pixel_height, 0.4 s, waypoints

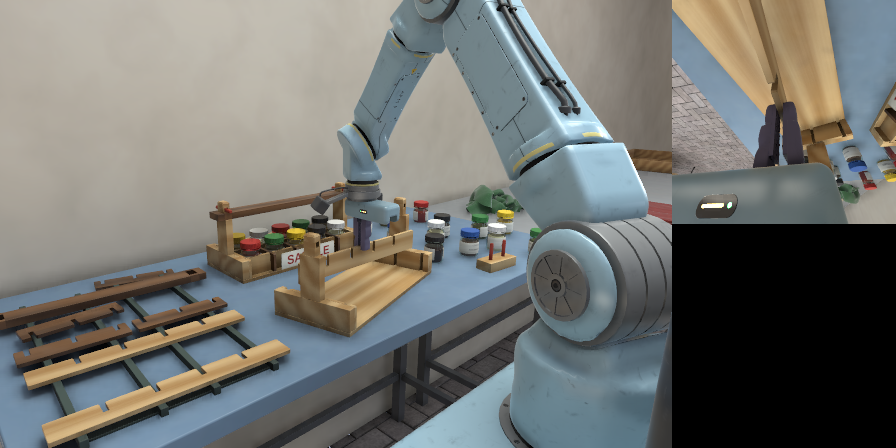R 49 281 898, 0 100 0, -69 0 72, 5. Base. Camera 383, 0 26 97, 100 0 0

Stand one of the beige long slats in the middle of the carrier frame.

R358242101501495499495
